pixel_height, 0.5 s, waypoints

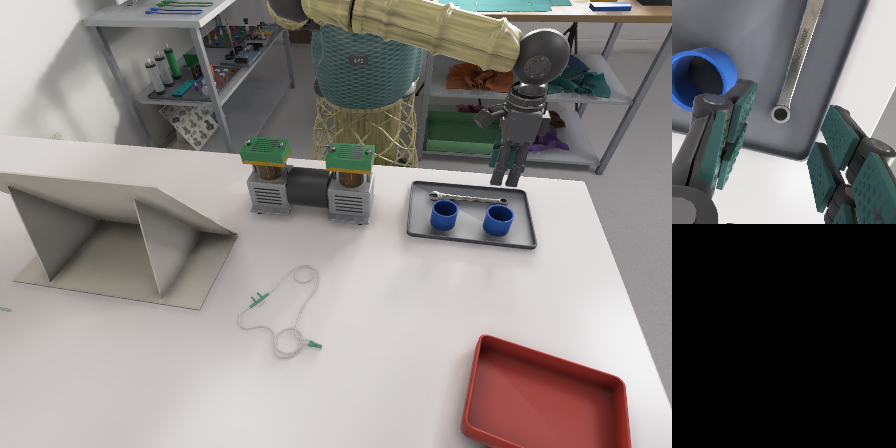R 324 504 644, 0 100 0, 22 0 98, 50. Base. Camera 603, -4 71 71, 100 5 0

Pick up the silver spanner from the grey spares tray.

R494175080499500500478 B500500500
